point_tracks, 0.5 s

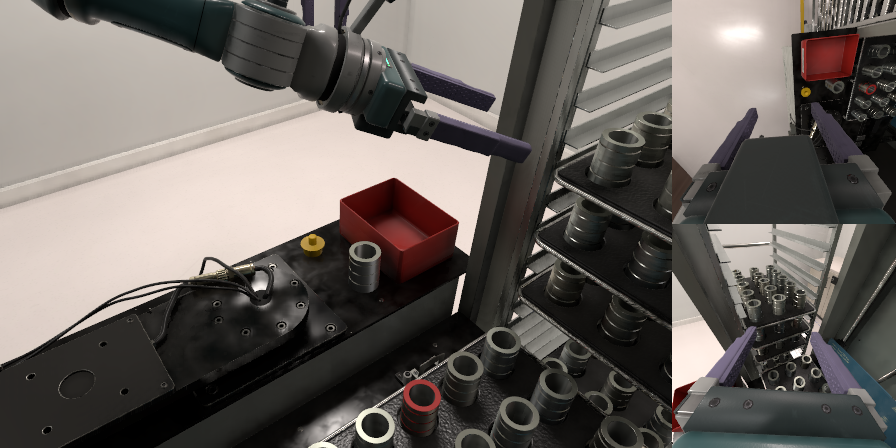R 152 -95 501, 92 21 35, 13 66 -74, 80. L -20 -314 844, -2 85 53, 57 45 -69, 80. Camera 701, 0 -79 -62
0: (383.7, 84.9, 0.460)
1: (478.3, 96.7, 0.538)
2: (515.7, 152.2, 0.465)
10: (323.5, -59.4, 0.780)
11: (340.9, 32.0, 0.809)
12: (305.8, 20.0, 0.878)

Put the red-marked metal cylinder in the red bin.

0: (359.3, 113.6, 0.436)
1: (431.3, 146.9, 0.539)
2: (477.7, 202.3, 0.463)
10: (323.5, -59.4, 0.780)
11: (340.9, 31.9, 0.809)
12: (305.8, 20.0, 0.878)
